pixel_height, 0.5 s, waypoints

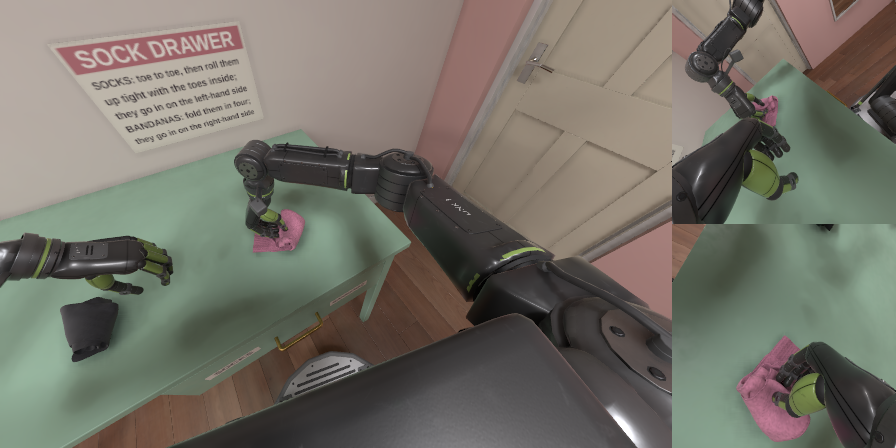R -158 504 368, 47 88 10, -85 48 -20, 13, tips 14 31 125, 21 59 125, 4 60 126, -13 60 122, -27 62 109. L -368 425 179, 0 100 1, -87 1 -49, 31, tips 15 -24 124, 21 -70 125, 4 -70 125, -12 -70 122, -28 -73 109. Base. Head -18 52. Camera 721, 0 79 61, 100 0 0

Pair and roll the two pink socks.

R276230218494500529513t501492499i500507500m500507500r500508500l500507500 L149283296500500500501t500500500i500500500m500500500l500500500 B500500500
